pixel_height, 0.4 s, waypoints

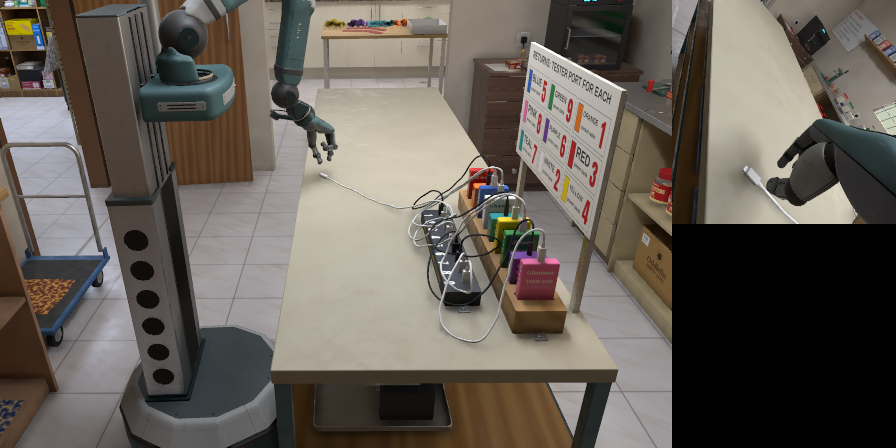R -42 576 1567, 11 98 -14, 77 0 64, 9, tips 15 30 124, 15 63 125, 6 43 74. Base. Camera 639, -1 45 89, 100 1 0

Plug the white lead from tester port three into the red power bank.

R323159056500500500502t500498500i500502500m500500500 B500500500
